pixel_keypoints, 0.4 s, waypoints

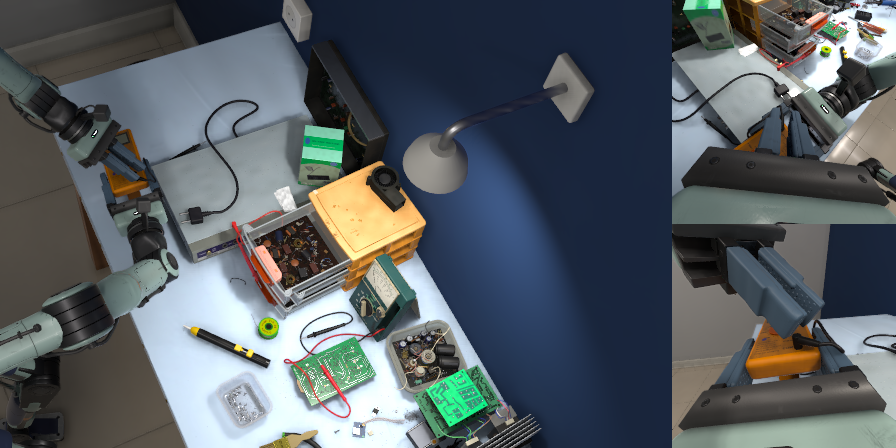R -417 -99 1816, -36 -83 43, 93 -32 16, 75. L -389 -103 1760, 68 57 45, -41 81 -42, 14. Camera 1654, 12 -49 -86

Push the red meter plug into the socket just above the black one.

R307499500270434500312414499 L285356491321436488334413490
